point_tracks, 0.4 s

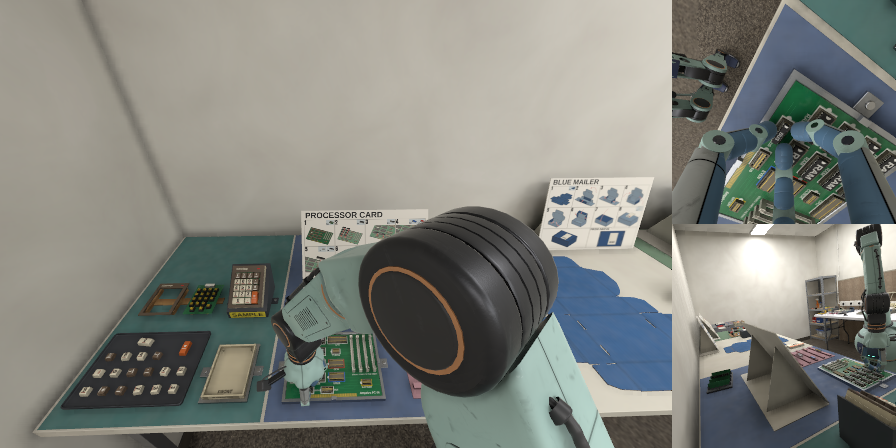R -70 389 602, 0 83 56, -7 -56 83, 16, tips 0 -17 147, 14 8 146, -13 7 146. Base. Camera 690, 0 -83 -56
0: (302.3, 358.0, 0.535)
1: (305.9, 392.7, 0.587)
2: (306.3, 376.2, 0.617)
3: (0.000, -0.017, 0.147)
4: (0.014, 0.008, 0.146)
5: (-0.013, 0.007, 0.146)
base: (0.000, 0.000, 0.000)

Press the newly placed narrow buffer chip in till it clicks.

0: (302.0, 356.4, 0.531)
1: (305.7, 392.2, 0.582)
2: (306.1, 374.2, 0.614)
3: (0.000, -0.018, 0.147)
4: (0.016, 0.009, 0.146)
5: (-0.015, 0.009, 0.146)
